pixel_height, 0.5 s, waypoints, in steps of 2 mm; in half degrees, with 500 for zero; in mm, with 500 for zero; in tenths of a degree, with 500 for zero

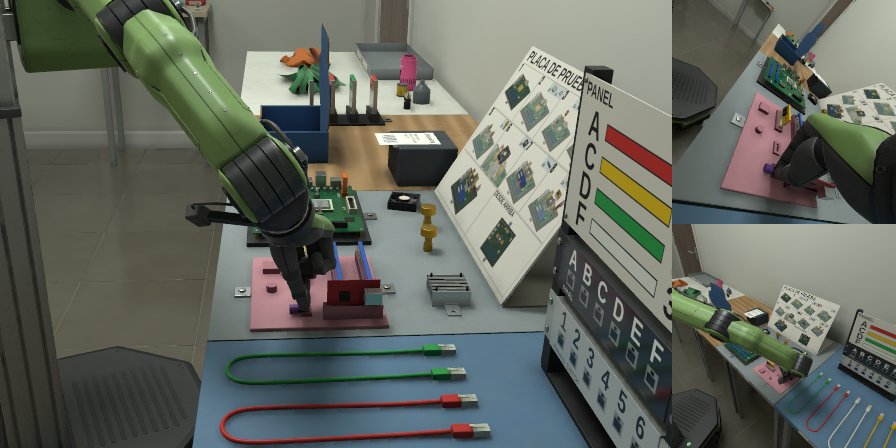R -30 443 815, 16 99 1, 21 -5 98, 0, tips 15 39 125, 17 51 125, 6 44 71, -10 41 63. Base. Camera 1273, 1 39 92, 100 -2 0

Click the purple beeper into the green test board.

R304283424500500500500t500505498i501496498m500500498r500501497 B500500500
